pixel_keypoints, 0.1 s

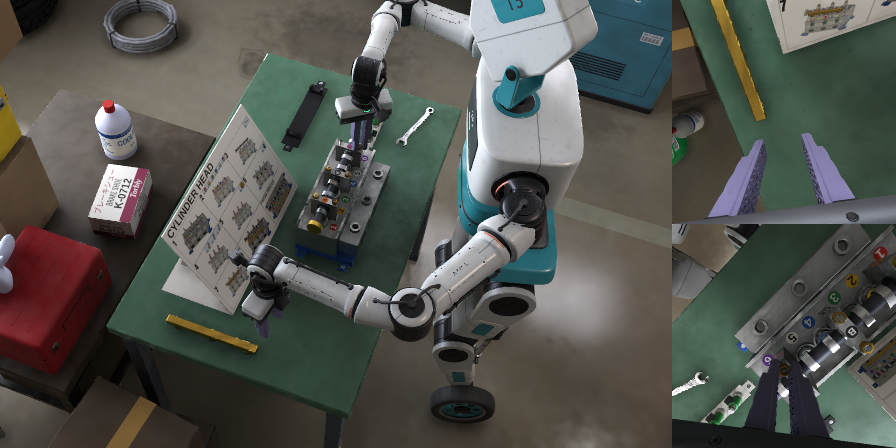R 60 -201 1989, -4 55 83, -95 22 -20, 12. L -147 221 1769, -4 55 83, 50 -71 49, 45. Base. Camera 2517, 4 -56 -83

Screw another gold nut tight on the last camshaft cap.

R526333500531377501513383499 L432607500 B500500500
